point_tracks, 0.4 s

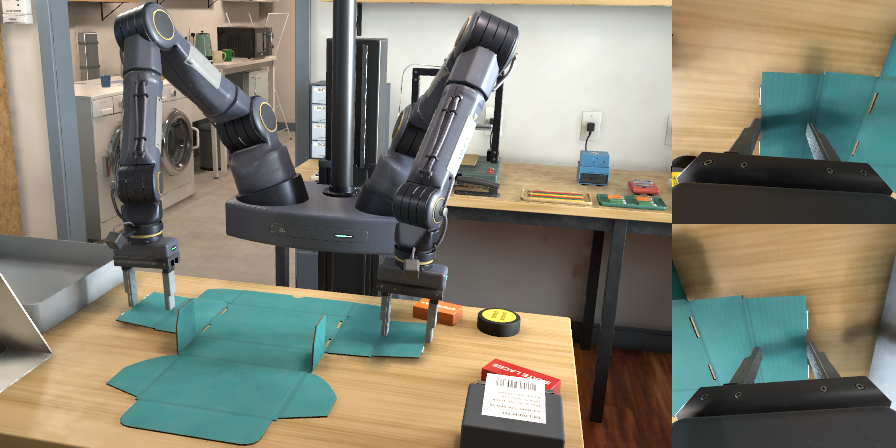R -345 144 1389, 3 96 27, -97 -4 25, 65. L 122 183 1275, -6 96 29, -97 -13 22, 65. Base. Camera 549, 1 -96 -28
0: (144.0, 238.6, 1.356)
1: (171.1, 301.6, 1.378)
2: (130.0, 298.6, 1.399)
10: (412.5, 264.2, 1.240)
11: (381.7, 326.0, 1.284)
12: (430.7, 334.0, 1.265)
base: (0.000, 0.000, 0.000)

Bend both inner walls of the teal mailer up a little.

0: (147.9, 215.6, 1.342)
1: (179.6, 278.0, 1.360)
2: (138.6, 278.9, 1.383)
10: (407.6, 238.4, 1.231)
11: (371.7, 298.6, 1.276)
12: (419.8, 310.0, 1.259)
